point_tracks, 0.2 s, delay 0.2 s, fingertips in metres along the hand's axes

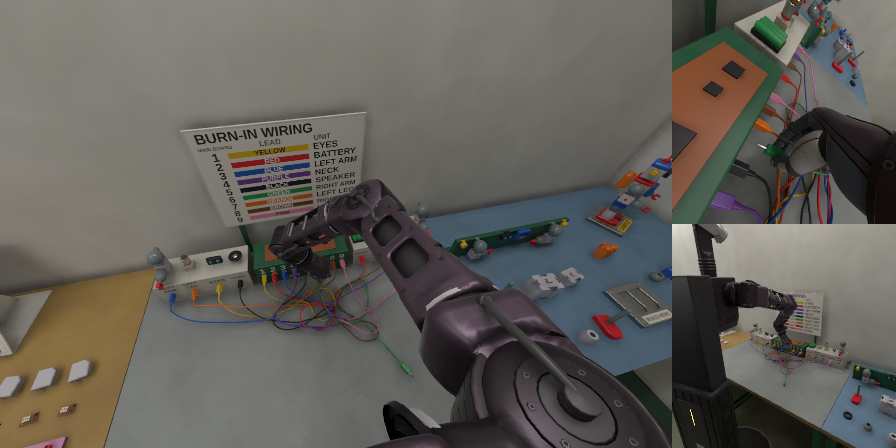R -59 156 749, -17 66 73, 98 7 17, 7, tips 13 30 105, 19 49 105, 5 50 104, -9 36 47, -18 35 43. Base. Head -28 46. Camera 713, 0 -69 -72
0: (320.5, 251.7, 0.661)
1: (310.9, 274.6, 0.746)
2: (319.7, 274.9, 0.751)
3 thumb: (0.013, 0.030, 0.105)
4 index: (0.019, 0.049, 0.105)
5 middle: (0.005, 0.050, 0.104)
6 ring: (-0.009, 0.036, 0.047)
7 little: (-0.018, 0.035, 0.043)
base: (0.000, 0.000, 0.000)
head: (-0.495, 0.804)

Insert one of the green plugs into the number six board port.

0: (320.1, 251.6, 0.671)
1: (311.7, 274.0, 0.758)
2: (318.3, 274.2, 0.761)
3 thumb: (0.016, 0.042, 0.101)
4 index: (0.018, 0.040, 0.102)
5 middle: (0.005, 0.046, 0.102)
7 little: (-0.018, 0.034, 0.044)
base: (0.000, 0.000, -0.001)
